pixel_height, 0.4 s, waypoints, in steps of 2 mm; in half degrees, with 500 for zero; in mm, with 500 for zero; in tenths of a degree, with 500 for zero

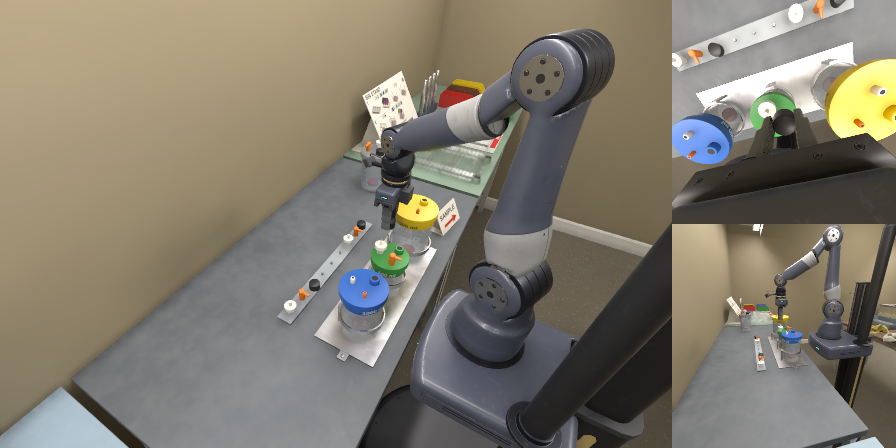R 146 568 715, 0 100 1, 51 0 86, 30. Base. Camera 1636, 1 63 78, 100 -2 0

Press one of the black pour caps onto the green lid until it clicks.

R401235519499500500490 B500500500
